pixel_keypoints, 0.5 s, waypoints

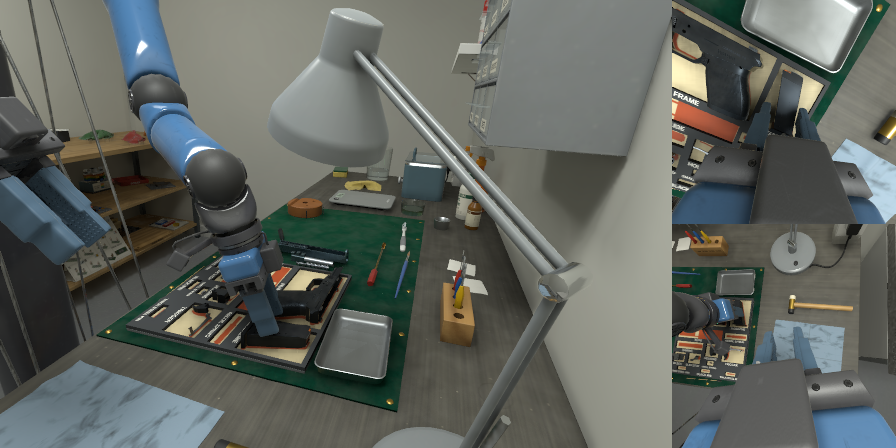R -231 11 327, 60 75 26, -3 34 -94, 27. L -101 141 557, 25 91 34, 2 34 -94, 38. Base. Camera 374, 5 -94 -34

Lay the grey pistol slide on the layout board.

R134351501 L461446779463544769472525753 B500500500
